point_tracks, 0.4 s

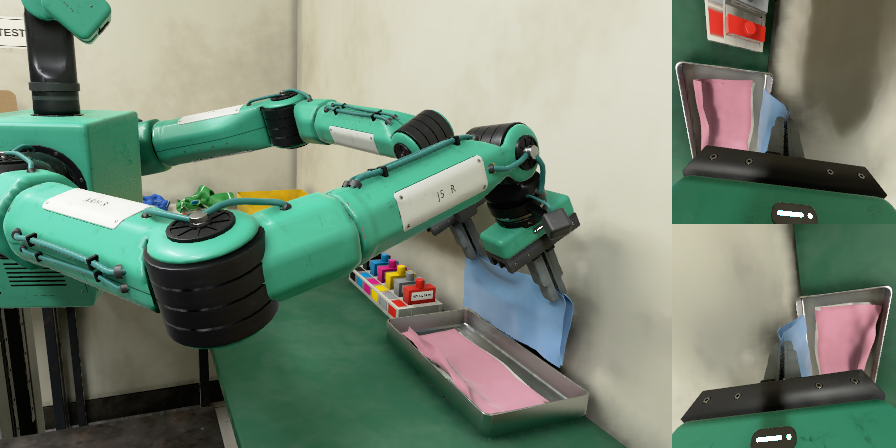R 288 86 738, 46 81 37, -83 54 -16, 3. L 223 42 911, 45 80 39, 83 -54 16, 3. Base. Camera 428, 2 -97 -25
0: (521.8, 213.9, 0.694)
1: (558.4, 282.7, 0.740)
2: (545.2, 292.4, 0.737)
10: (443.9, 188.1, 0.865)
11: (477.0, 244.9, 0.913)
12: (466.0, 252.6, 0.910)
base: (0.000, 0.000, 0.000)

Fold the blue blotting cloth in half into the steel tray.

0: (518.8, 234.5, 0.700)
1: (557.4, 299.4, 0.747)
2: (545.1, 309.1, 0.744)
10: (441.6, 205.0, 0.871)
11: (476.6, 258.6, 0.920)
12: (466.8, 266.1, 0.917)
